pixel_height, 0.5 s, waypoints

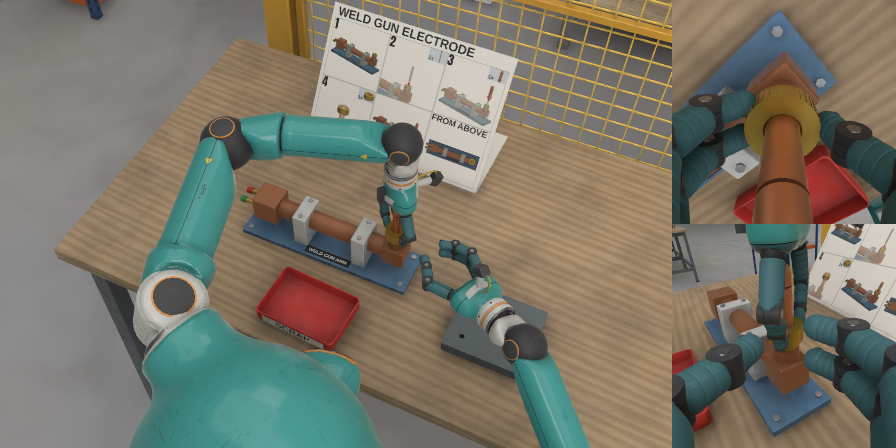R 145 1173 839, -53 11 84, 85 0 53, 24, tips 0 -21 146, 12 20 147, -12 20 147. L 83 1223 937, 0 100 0, 33 -1 -95, 35, tips 0 27 145, 12 -24 146, -12 -26 146. Base. Camera 1356, -2 79 62, 100 3 0

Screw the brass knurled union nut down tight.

R435255184500500500499t500501500i500500500m500500500 L396230133501626500485t500474490i500517495m500520494 B500500500
